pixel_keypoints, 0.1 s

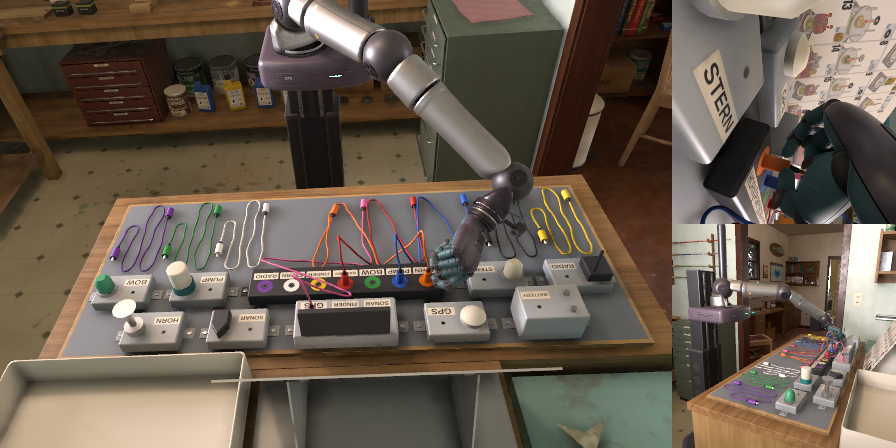R 181 96 976, -79 42 44, -1 71 -70, 3, tips 13 35 106, 18 61 109, 6 45 63, -10 43 56, -22 42 51. Base. Camera 1708, -6 -73 -68

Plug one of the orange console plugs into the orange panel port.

R653495458600534480604558466t500484500i498517498m500499505r500497503l501499501 B500500500
